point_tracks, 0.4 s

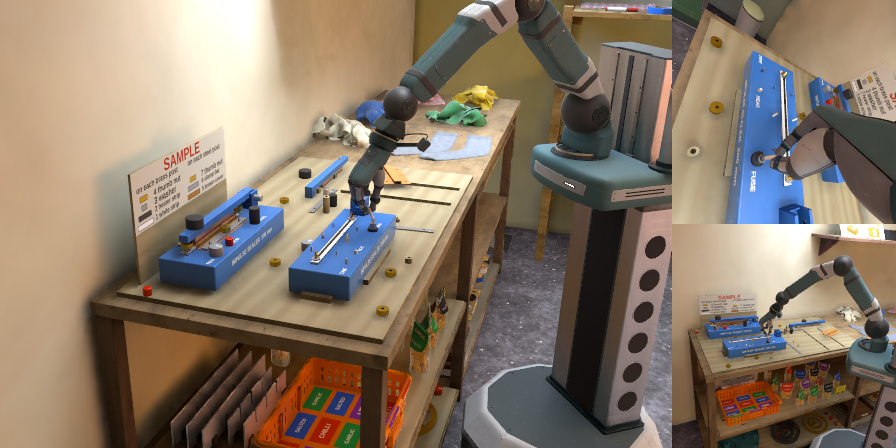R 73 -36 1647, 9 83 54, -82 37 -44, 0, tips 15 38 124, 16 55 125, 6 45 65. Base. Camera 701, 1 -93 -37
0: (364.2, 159.2, 1.582)
1: (371.5, 205.3, 1.652)
2: (364.3, 208.6, 1.643)
3: (0.015, 0.038, 0.124)
4: (0.016, 0.055, 0.125)
5: (0.006, 0.045, 0.065)
base: (0.000, 0.000, 0.000)

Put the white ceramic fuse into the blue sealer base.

0: (363.0, 160.5, 1.584)
1: (370.4, 206.4, 1.654)
2: (363.1, 209.7, 1.645)
3: (0.016, 0.043, 0.123)
4: (0.017, 0.050, 0.123)
